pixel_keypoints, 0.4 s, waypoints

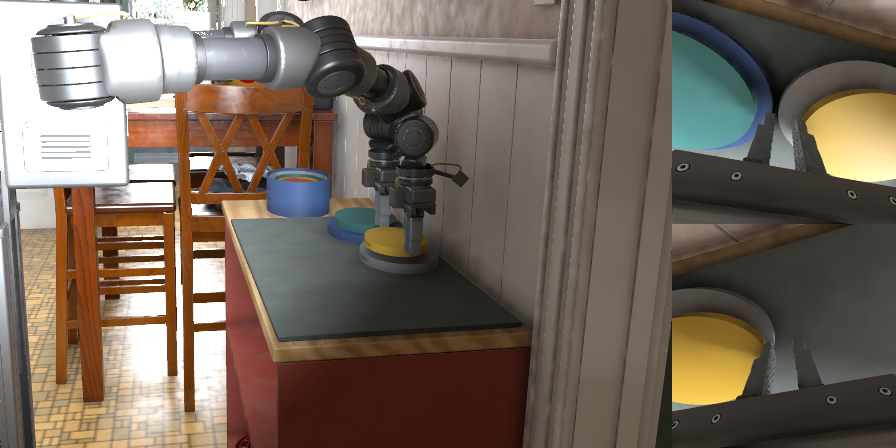R 143 43 1475, -2 97 23, 21 23 -95, 22. L 99 -6 1675, -2 97 25, 22 25 -94, 22. Base. Camera 451, 2 -97 -23

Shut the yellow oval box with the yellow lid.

R543394510539483513541492509 L538372509537459506535453510 B500500500
